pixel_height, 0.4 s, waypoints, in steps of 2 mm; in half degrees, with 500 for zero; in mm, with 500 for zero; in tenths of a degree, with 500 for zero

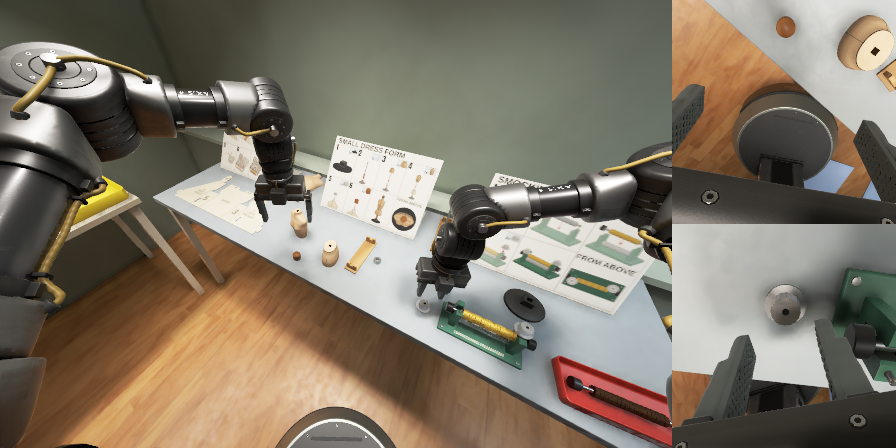R 257 558 311, 0 100 -1, 99 0 -15, 45. L -132 409 454, 0 100 0, 100 0 -2, 110. Base. Camera 1398, 0 69 72, 100 0 0

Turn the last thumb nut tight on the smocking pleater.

R423302389501489500500 L286216495 B500500500
